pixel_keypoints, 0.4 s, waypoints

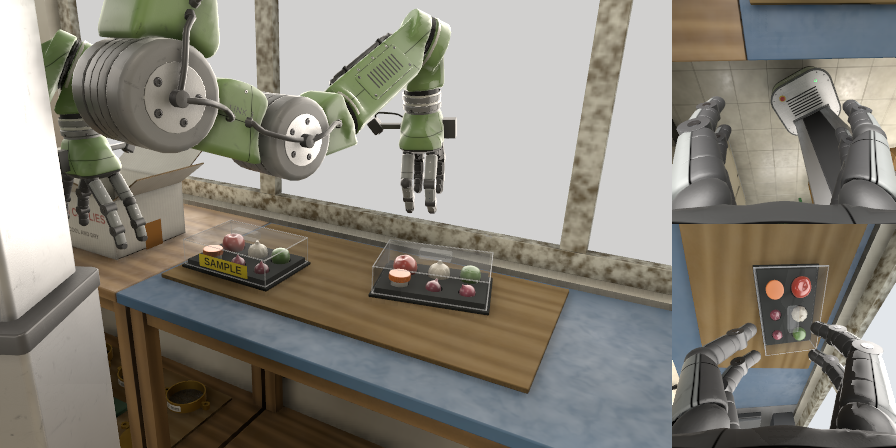R 151 -49 923, 10 88 46, 30 -46 83, 60, tips 18 -38 147, 18 38 146, -18 38 146, -18 -38 146. L -374 8 860, 3 94 34, 84 16 -52, 126, tips 18 74 147, 18 -74 147, -18 -74 147, -18 74 147. Base. Camera 455, 2 -94 -33

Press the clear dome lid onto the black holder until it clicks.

done
